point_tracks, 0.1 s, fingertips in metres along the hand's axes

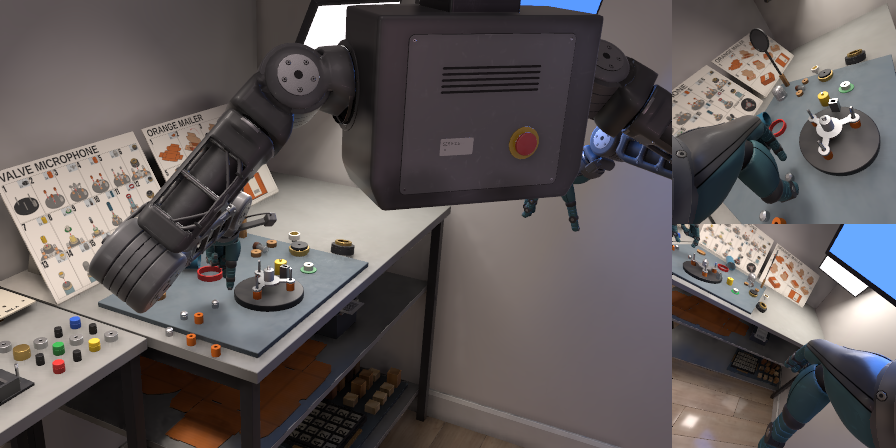R 476 -11 1625, -4 93 37, -73 -27 62, 96, tips 15 -12 123, 21 106 124, 4 106 125, -13 107 122. L -220 108 1485, -3 93 37, 30 36 -88, 21, tips 15 -22 125, 15 -72 126, 7 -43 74, -10 -41 66. Base. Camera 738, 3 -93 -37
0: (557.7, 166.1, 1.580)
1: (574.2, 225.1, 1.589)
2: (526.2, 211.0, 1.661)
3 thumb: (0.015, -0.012, 0.123)
4 index: (0.021, 0.106, 0.124)
5 middle: (0.004, 0.106, 0.125)
6 ring: (-0.013, 0.107, 0.122)
10: (224.9, 221.3, 1.441)
11: (228.4, 280.7, 1.467)
12: (224.9, 272.2, 1.503)
13 thumb: (0.015, -0.022, 0.125)
14 index: (0.015, -0.072, 0.126)
15 middle: (0.007, -0.043, 0.074)
16 ring: (-0.010, -0.041, 0.066)
base: (0.000, 0.000, 0.000)

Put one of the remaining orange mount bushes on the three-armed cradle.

0: (557.7, 166.1, 1.580)
1: (574.4, 225.1, 1.589)
2: (526.4, 211.0, 1.661)
10: (204.0, 237.2, 1.416)
11: (208.0, 297.5, 1.442)
12: (205.1, 288.5, 1.478)
16 ring: (-0.010, -0.041, 0.065)
